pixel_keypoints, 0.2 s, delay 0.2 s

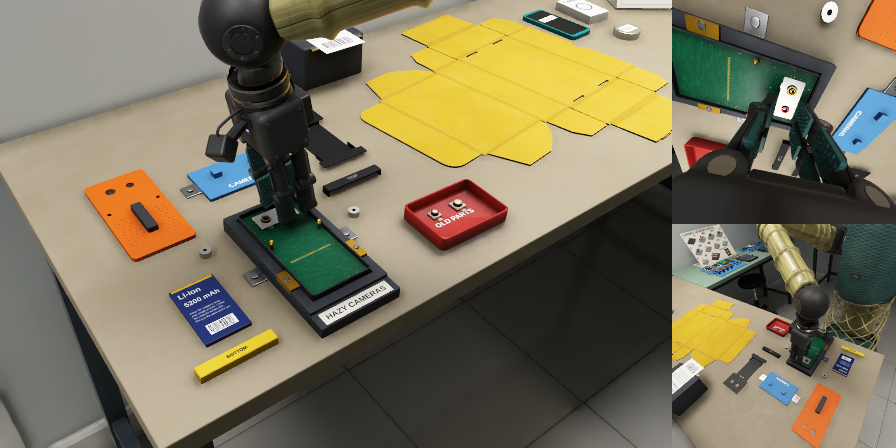R -60 -35 801, 12 69 71, -59 -53 61, 28. Base. Camera 536, 1 -77 -64

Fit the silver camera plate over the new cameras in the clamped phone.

R431330496 B500500500
